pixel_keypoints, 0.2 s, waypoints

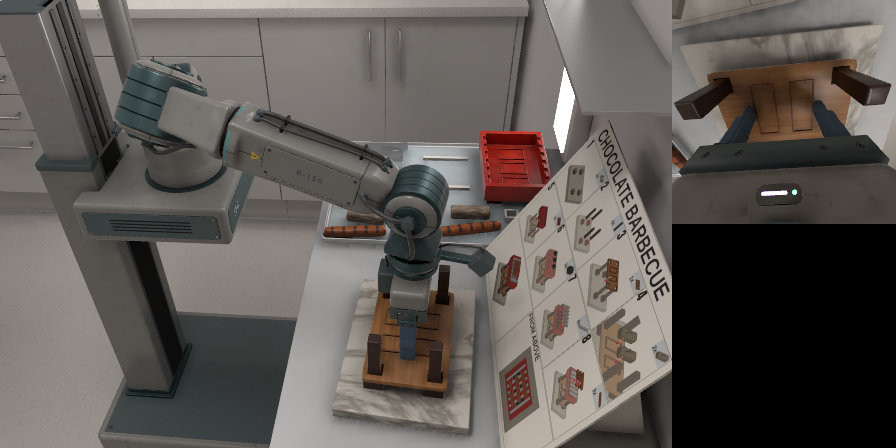R 106 145 916, 5 77 63, -20 63 -75, 80. Base. Camera 1637, -5 -77 -63

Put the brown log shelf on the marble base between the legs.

R576560501577611505570698496
